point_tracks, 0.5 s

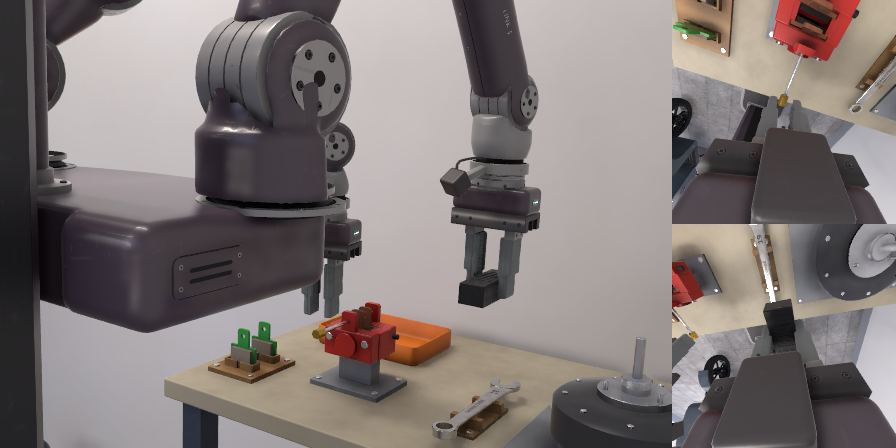R 190 74 929, -4 98 17, 83 13 -55, 31. L -20 113 1046, -3 99 17, 90 10 -42, 20. Base. Camera 427, 4 -99 -16
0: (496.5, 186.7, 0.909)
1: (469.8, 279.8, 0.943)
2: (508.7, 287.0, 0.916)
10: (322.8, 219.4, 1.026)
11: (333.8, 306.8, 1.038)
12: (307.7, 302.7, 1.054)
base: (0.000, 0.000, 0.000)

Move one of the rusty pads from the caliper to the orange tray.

0: (496.8, 186.9, 0.910)
1: (481.7, 282.1, 0.936)
2: (497.0, 284.9, 0.925)
10: (344.6, 210.3, 1.069)
11: (354.1, 291.4, 1.097)
12: (328.8, 293.5, 1.080)
